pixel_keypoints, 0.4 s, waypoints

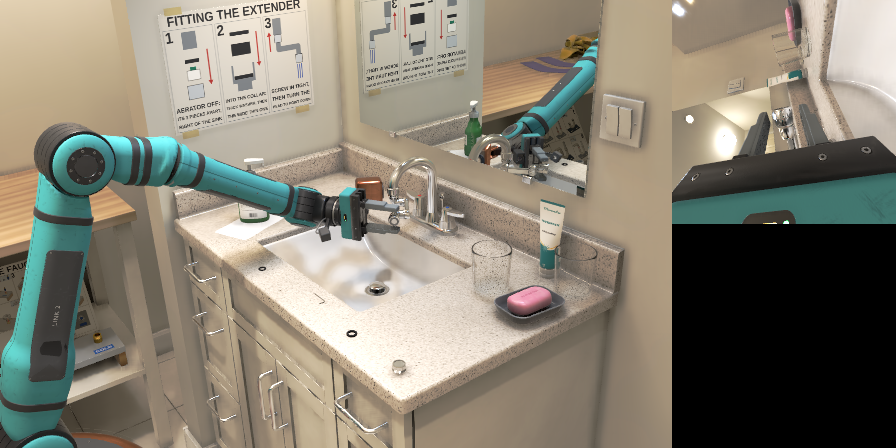R 127 -11 1583, 91 13 -40, 6 90 43, 42. Base. Camera 733, -6 -91 -41

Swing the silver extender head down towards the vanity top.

R511482497561486503560498491 B500500500
